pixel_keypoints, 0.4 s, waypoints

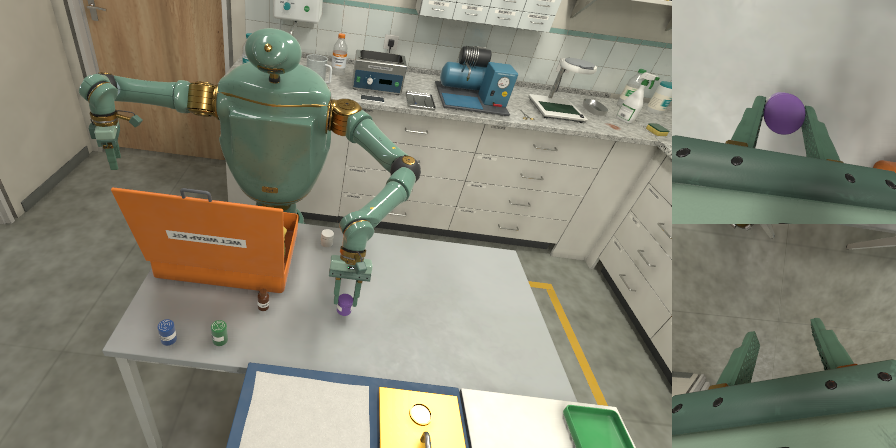R -663 -192 1259, -11 79 61, 27 61 -74, 59. L 26 210 1155, -13 95 28, -99 -13 -2, 41. Base. Camera 941, 11 -78 -62

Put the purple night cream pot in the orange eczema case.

R271348500 L512510508496568509513573507
